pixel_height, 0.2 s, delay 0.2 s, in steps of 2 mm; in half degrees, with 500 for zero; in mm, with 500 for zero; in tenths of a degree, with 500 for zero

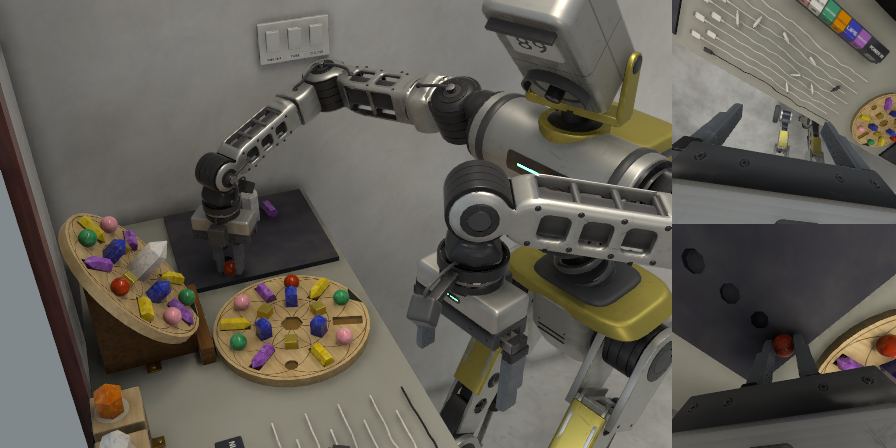R -233 901 1199, 0 100 0, 97 0 -22, 27. L 118 598 608, 0 100 0, -60 0 80, 110. Base. Camera 1728, -2 56 83, 100 3 0

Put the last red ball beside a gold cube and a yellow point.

R229256427500500500473
